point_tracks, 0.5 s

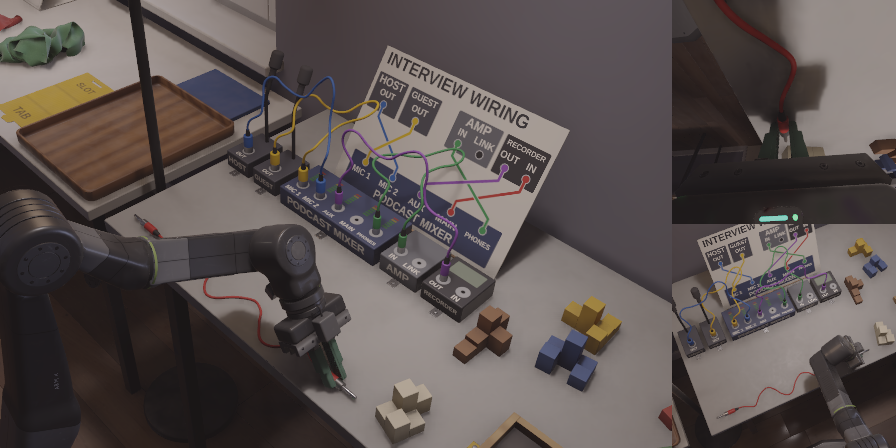R -4 240 1197, 33 90 29, 71 -44 55, 13. Base. Camera 974, 4 -76 -65
0: (306.3, 309.0, 1.163)
1: (325.0, 380.6, 1.188)
2: (340.0, 369.0, 1.206)
base: (0.000, 0.000, 0.000)

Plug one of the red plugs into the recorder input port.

0: (319.3, 282.4, 1.124)
1: (337.5, 350.2, 1.169)
2: (347.9, 343.3, 1.177)
